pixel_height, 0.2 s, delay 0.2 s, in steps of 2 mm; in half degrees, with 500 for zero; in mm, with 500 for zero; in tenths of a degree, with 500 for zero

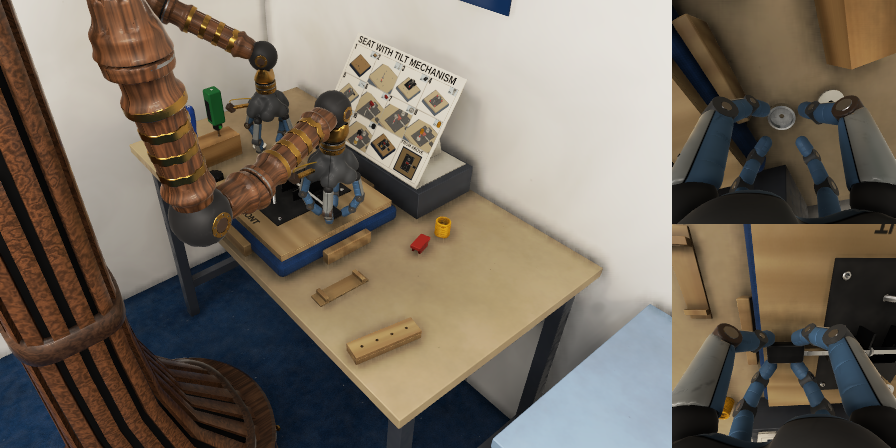R -27 877 1152, -4 100 3, 12 -3 99, 43, tips 0 -31 178, 30 -2 177, -3 32 178, -32 3 178. L -213 918 1542, 0 100 0, -89 0 45, 62, tips 0 41 179, 41 1 179, 0 -41 179, -40 0 179. Base. Camera 1772, -1 62 78, 100 2 0

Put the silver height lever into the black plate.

R330209447500500500485t498512495i485513492m514484492r518486491 L271143427500500500499t500500500i500501500m500500500r500500500 B500500500
